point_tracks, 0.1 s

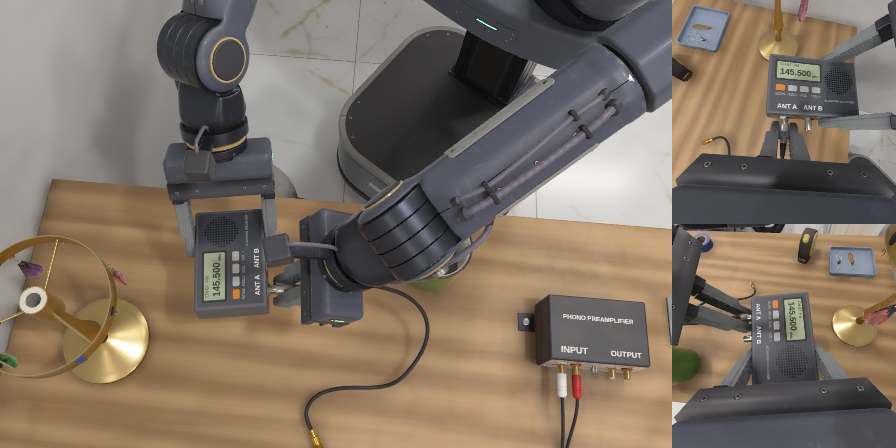R -122 21 732, 3 84 54, -100 7 -5, 80. L -58 76 719, -54 31 78, -4 -94 35, 13. Camera 815, 1 -35 -94
0: (216.6, 147.6, 0.667)
1: (273.4, 237.8, 0.735)
2: (187.2, 244.1, 0.729)
10: (342.3, 261.0, 0.625)
11: (284.4, 275.0, 0.725)
12: (284.7, 303.5, 0.713)

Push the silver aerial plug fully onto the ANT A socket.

0: (220.4, 148.1, 0.667)
1: (275.6, 237.0, 0.734)
2: (198.2, 245.5, 0.729)
10: (338.4, 253.0, 0.628)
11: (279.2, 278.6, 0.722)
12: (280.9, 295.9, 0.715)
